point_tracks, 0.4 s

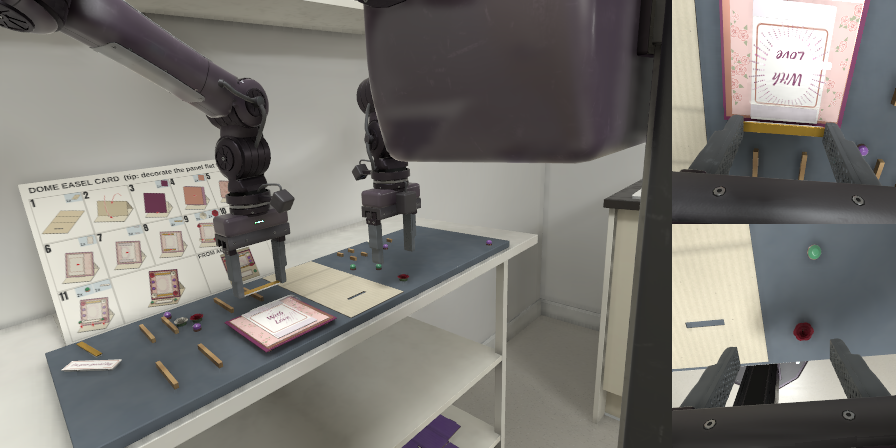R 109 50 757, 8 97 24, 76 -22 62, 78. L -126 96 669, 8 97 24, -75 22 -62, 69. Base. Camera 1221, -8 -97 -24
0: (390.0, 186.2, 0.729)
1: (374.9, 256.4, 0.727)
2: (410.0, 242.9, 0.788)
10: (249.6, 210.6, 0.641)
11: (234.8, 289.7, 0.642)
12: (281.8, 273.2, 0.697)
base: (0.000, 0.000, 0.000)

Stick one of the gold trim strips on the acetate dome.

0: (390.0, 186.2, 0.729)
1: (375.0, 256.4, 0.727)
2: (410.0, 242.8, 0.788)
10: (251.4, 223.4, 0.646)
11: (237.5, 301.5, 0.648)
12: (282.3, 284.8, 0.701)
